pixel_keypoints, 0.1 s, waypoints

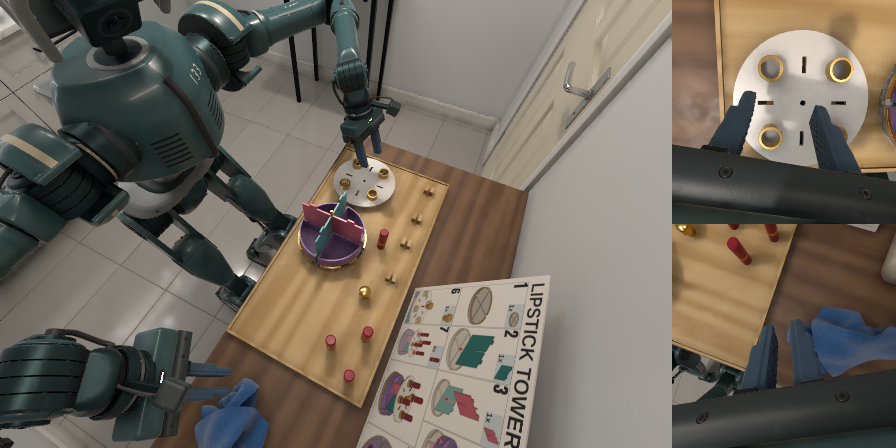R -166 224 436, 47 41 78, 8 86 -50, 14. L 90 -178 802, 27 66 70, -62 68 -40, 51. Base. Camera 701, 0 -50 -86

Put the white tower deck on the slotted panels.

R301733498384714499381754499 L533340520535413517550390514 B500500500
